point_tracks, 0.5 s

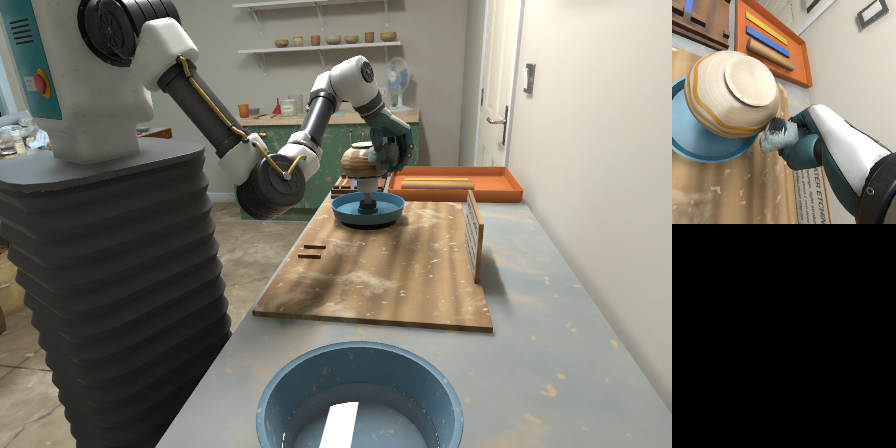R 124 -133 988, 11 98 17, 72 -20 66, 0, tips 15 47 121, 22 59 125, 4 55 125, -13 51 122, -28 54 109. Base. Camera 412, -5 -93 -36
0: (383.3, 113.5, 0.967)
1: (385.4, 166.6, 0.981)
2: (390.9, 165.7, 0.994)
3: (0.015, 0.047, 0.121)
4: (0.022, 0.059, 0.125)
5: (0.004, 0.055, 0.125)
6: (-0.013, 0.051, 0.122)
7: (-0.028, 0.054, 0.109)
base: (0.000, 0.000, 0.000)

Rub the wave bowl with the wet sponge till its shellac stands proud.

0: (382.1, 114.4, 0.970)
1: (383.7, 167.4, 0.982)
2: (389.4, 166.6, 0.995)
3: (0.019, 0.065, 0.111)
4: (0.020, 0.043, 0.119)
5: (0.004, 0.048, 0.121)
